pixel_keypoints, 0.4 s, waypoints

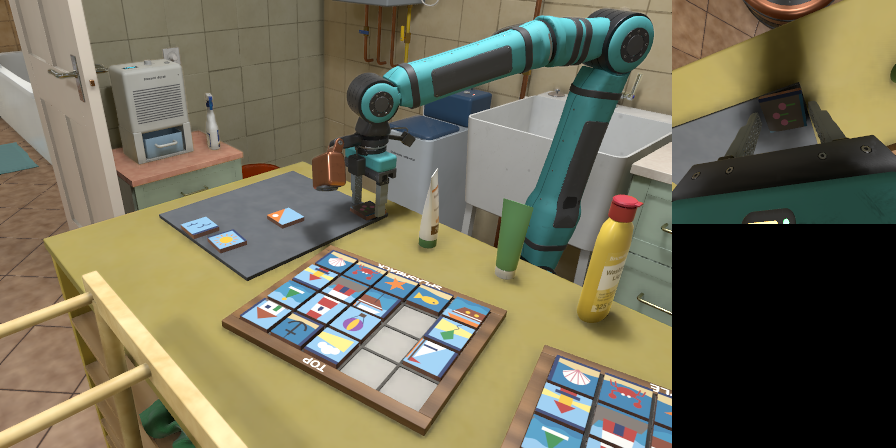R 68 -43 1099, -1 88 47, 59 38 -71, 66. Camera 507, 1 -88 -47

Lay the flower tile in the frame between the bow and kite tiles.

R533391502518461501544483501
